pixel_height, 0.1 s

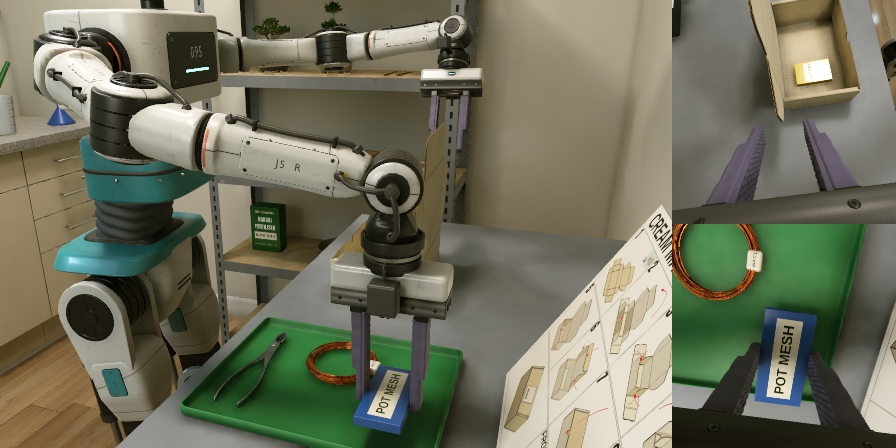R 60 406 573, 0 100 0, 94 0 -33, 54. L 232 226 1185, -12 88 -46, -95 3 31, 45. Base. Camera 454, 0 32 95, 100 1 0

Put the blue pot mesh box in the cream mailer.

R388379066500500501495 L445145228
